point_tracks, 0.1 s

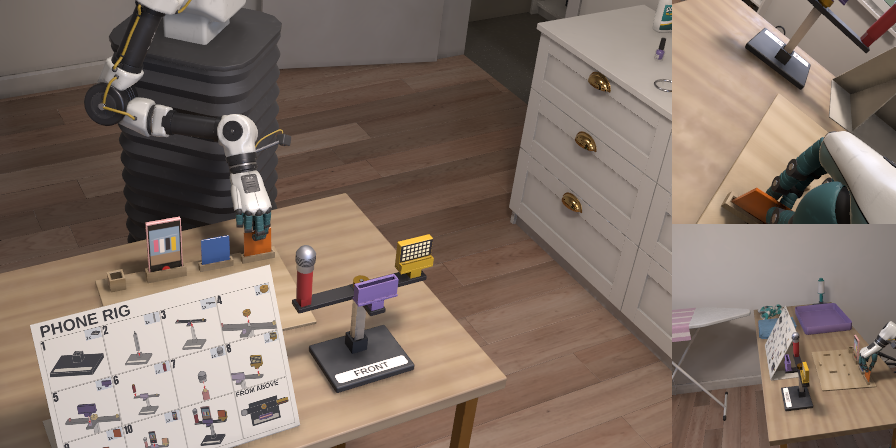R -168 18 2191, -5 81 58, 37 56 -75, 0, tips 15 37 125, 24 52 126, 7 53 125, -10 41 66, -21 39 60. Base. Camera 1373, 5 -81 -58
0: (257.4, 185.1, 2.121)
1: (255.6, 228.8, 2.199)
2: (258.6, 234.1, 2.183)
3: (0.015, 0.037, 0.125)
4: (0.024, 0.052, 0.126)
5: (0.007, 0.053, 0.125)
6: (-0.010, 0.041, 0.066)
7: (-0.021, 0.039, 0.060)
base: (0.000, 0.000, 0.000)

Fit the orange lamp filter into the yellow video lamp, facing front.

0: (257.4, 184.9, 2.121)
1: (255.7, 228.6, 2.198)
2: (258.6, 233.8, 2.183)
3: (0.016, 0.050, 0.120)
4: (0.022, 0.046, 0.123)
5: (0.006, 0.049, 0.123)
6: (-0.010, 0.041, 0.064)
7: (-0.021, 0.039, 0.058)
